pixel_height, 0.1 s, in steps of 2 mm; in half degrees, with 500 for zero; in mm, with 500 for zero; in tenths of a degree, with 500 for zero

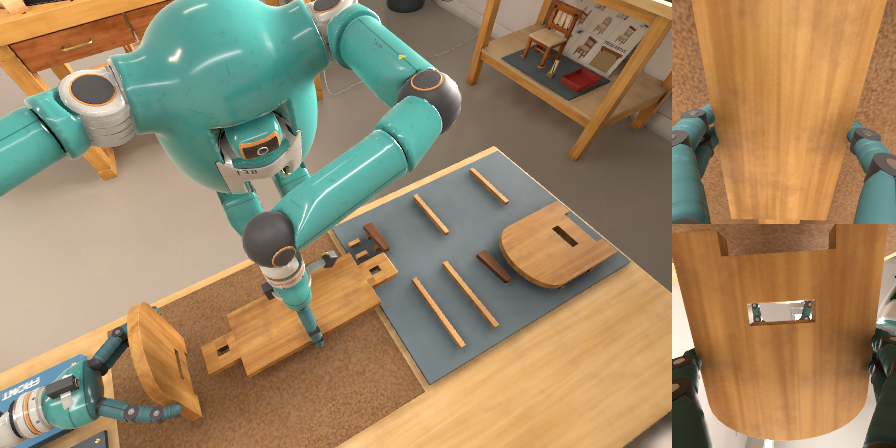R -311 536 137, 87 19 45, -47 5 88, 126, tips 0 -82 141, 12 81 141, -12 82 141. L -107 597 236, 2 100 -1, 46 -2 -89, 114, tips 0 65 147, 12 -66 147, -12 -65 147. Base. Camera 1445, -6 81 58, 100 8 0

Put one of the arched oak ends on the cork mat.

R167361446507502501500t500532509i500475508m500470509 L302308425500500500485t500465501i500527503m500527503 B500500500
